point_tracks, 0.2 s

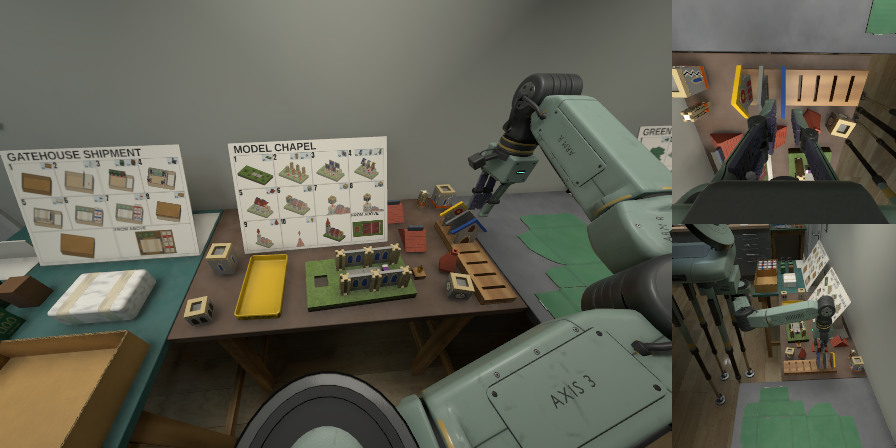R 363 -43 559, -1 74 68, 10 67 -73, 19. Base. Head -5 43. Camera 1344, 0 -73 -68
0: (505.8, 161.4, 0.478)
1: (476.2, 201.0, 0.574)
2: (485.2, 210.7, 0.545)
base: (0.000, 0.000, 0.000)
head: (-0.089, 0.746)

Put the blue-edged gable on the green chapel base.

0: (505.4, 163.6, 0.484)
1: (476.6, 202.4, 0.580)
2: (485.4, 212.0, 0.551)
